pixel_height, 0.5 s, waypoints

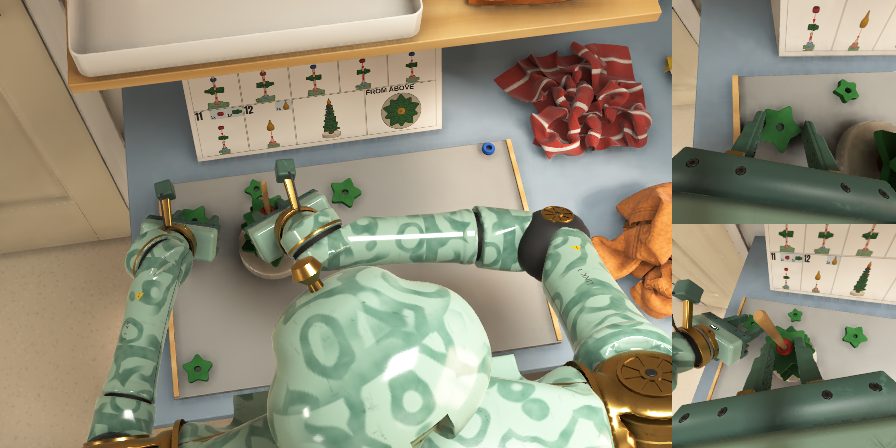R -89 1167 526, -35 76 54, 84 0 54, 27. L -220 1304 573, 10 76 64, 99 0 -15, 48. Base. Camera 1333, 0 92 40, 100 0 0

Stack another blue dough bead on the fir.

R331208167500507500500 L195219029500500500498
